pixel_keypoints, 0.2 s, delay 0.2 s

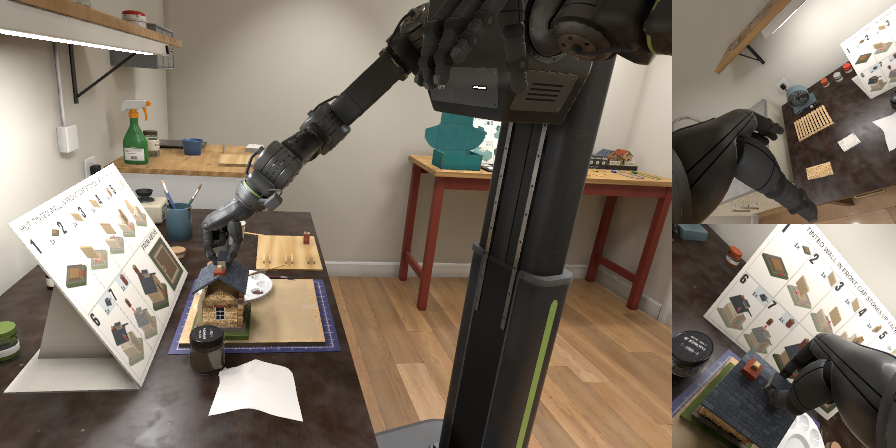R -211 65 830, -8 95 30, -99 -3 -17, 4, tips 14 26 104, 13 49 105, 6 38 54, -9 36 48, -18 35 44. L 120 -125 388, -7 95 31, 92 -6 39, 81, tips 13 10 103, 18 -89 104, 3 -90 105, -11 -90 102, -24 -88 86. Base. Camera 478, 7 -95 -31

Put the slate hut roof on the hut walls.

R387464507391558505381558505t501508498i501494498r500500500l500500500 L663095501 B500500500
